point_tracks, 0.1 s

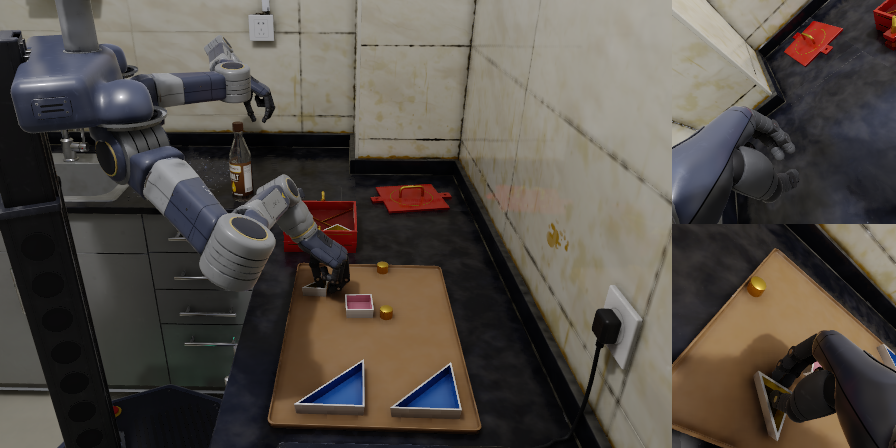R -20 133 1205, -9 89 45, 99 11 -3, 10, tips 15 34 125, 24 59 126, 6 59 125, -10 40 66, -22 39 59. L -246 -340 1754, 0 89 45, -100 -1 1, 18, tips 15 -31 124, 23 -64 126, 6 -64 125, -10 -40 66, -21 -39 60. Base. Camera 684, 0 -89 -45
0: (330.5, 235.5, 1.151)
1: (319.2, 282.6, 1.205)
2: (332.6, 284.2, 1.204)
3: (0.015, 0.034, 0.125)
4: (0.024, 0.059, 0.126)
5: (0.006, 0.059, 0.125)
6: (-0.010, 0.040, 0.066)
7: (-0.022, 0.039, 0.059)
10: (255.8, 78.8, 1.701)
11: (252.1, 116.6, 1.755)
12: (264.0, 116.8, 1.754)
13: (0.015, -0.031, 0.124)
14: (0.023, -0.064, 0.126)
15: (0.006, -0.064, 0.125)
16: (-0.010, -0.040, 0.066)
17: (-0.021, -0.039, 0.060)
base: (0.000, 0.000, 0.000)

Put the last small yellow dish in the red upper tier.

0: (330.5, 235.6, 1.151)
1: (319.6, 282.8, 1.205)
2: (332.1, 284.3, 1.205)
3: (0.015, 0.037, 0.125)
4: (0.024, 0.057, 0.126)
5: (0.006, 0.057, 0.125)
6: (-0.010, 0.040, 0.065)
7: (-0.021, 0.039, 0.059)
10: (255.9, 78.8, 1.701)
11: (252.1, 116.7, 1.755)
12: (264.1, 116.8, 1.754)
